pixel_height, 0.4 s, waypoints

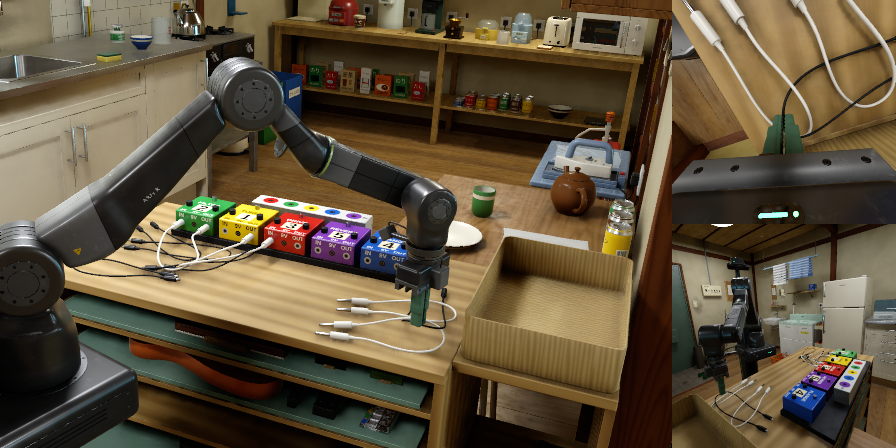R 185 665 1224, 0 100 0, 61 -1 79, 3. Base. Camera 720, 2 37 93, 100 -5 0

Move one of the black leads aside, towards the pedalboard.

R425239211500500500497
